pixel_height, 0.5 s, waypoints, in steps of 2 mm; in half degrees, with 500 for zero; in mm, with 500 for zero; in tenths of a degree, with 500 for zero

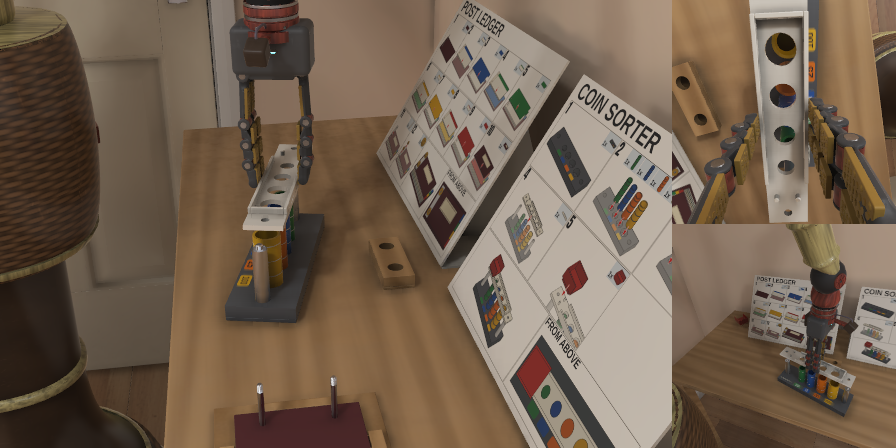R -80 398 1015, 0 100 1, -99 0 10, 45. Base. Camera 1302, -1 43 90, 100 3 0

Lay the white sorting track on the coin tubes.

R280174447499501500490 B500500500
